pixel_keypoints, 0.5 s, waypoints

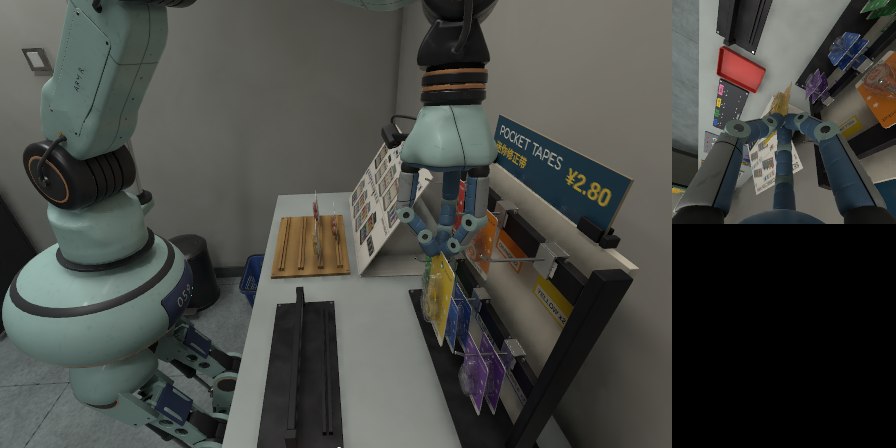R 118 23 366, 3 94 33, 100 -4 1, 0, tips 0 -8 146, 5 4 146, -6 4 146. Base. Camera 530, -2 -85 -53

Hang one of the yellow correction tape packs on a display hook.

R651349507621513505645513506t500515491i482488487m517489488 B500500500
